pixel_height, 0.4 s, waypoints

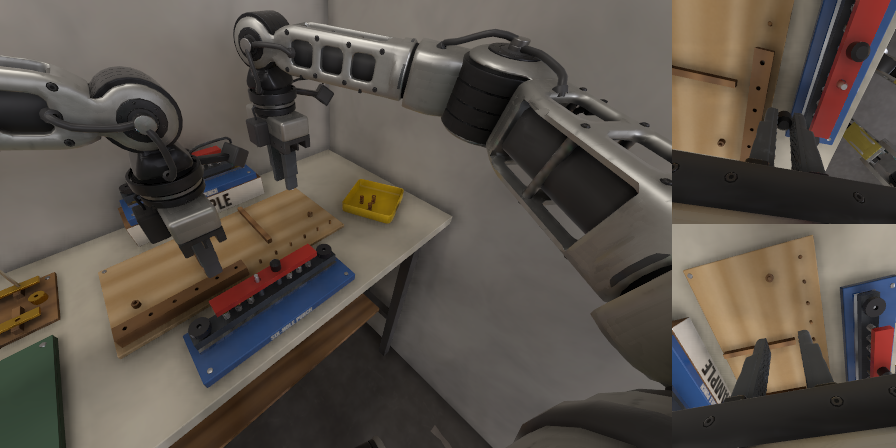R -94 259 418, 0 100 -1, 65 -1 -76, 30. L -179 289 242, -1 100 0, 65 0 -76, 14. Base. Camera 386, 0 67 75, 100 0 0

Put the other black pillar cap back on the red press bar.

R285176124501500500500 L248261106500500500486 B500500500
